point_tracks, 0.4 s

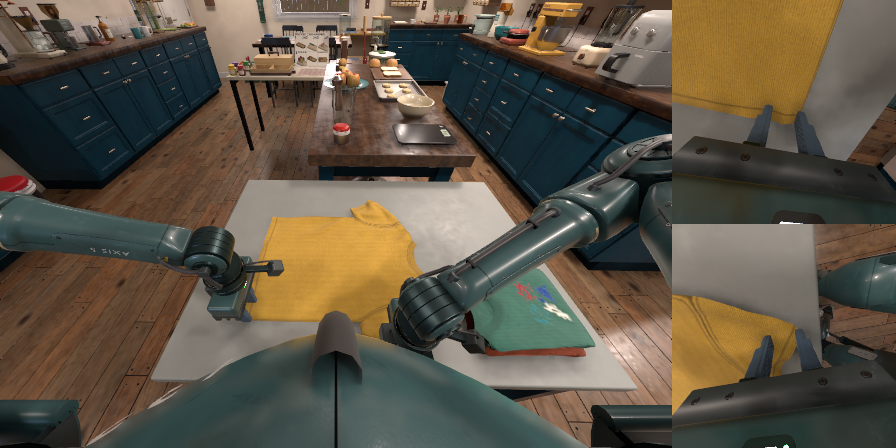R 119 248 436, 0 68 73, 1 73 -68, 31. L -194 186 496, 0 69 72, -1 72 -69, 32. Base. Head 0 46. Camera 1300, 0 -69 -72
0: (411.2, 330.1, 0.348)
1: (393.5, 336.5, 0.453)
2: (398.7, 366.1, 0.418)
10: (229.2, 279.2, 0.410)
11: (244.2, 318.9, 0.478)
12: (250.7, 295.7, 0.514)
base: (0.000, 0.000, 0.000)
head: (0.000, 0.804)

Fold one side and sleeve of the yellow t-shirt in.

0: (410.4, 328.5, 0.353)
1: (393.8, 338.4, 0.454)
2: (397.8, 361.1, 0.426)
10: (230.3, 277.9, 0.414)
11: (245.7, 314.8, 0.486)
12: (250.6, 297.6, 0.513)
head: (-0.002, 0.803)
